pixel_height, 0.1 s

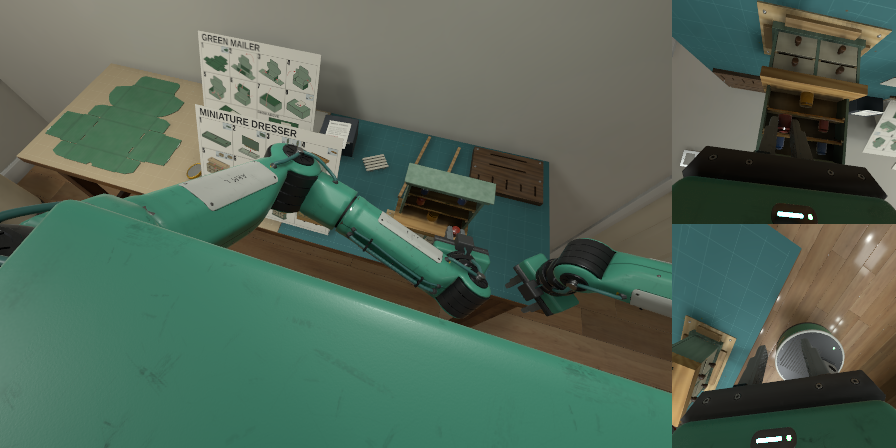R 420 705 183, 0 100 1, 37 1 -93, 50. L 277 651 317, 26 52 81, -95 0 31, 18. Base. Camera 851, 0 88 47, 100 0 0

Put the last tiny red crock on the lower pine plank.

R519295146 L454230199500500500482 B500500500
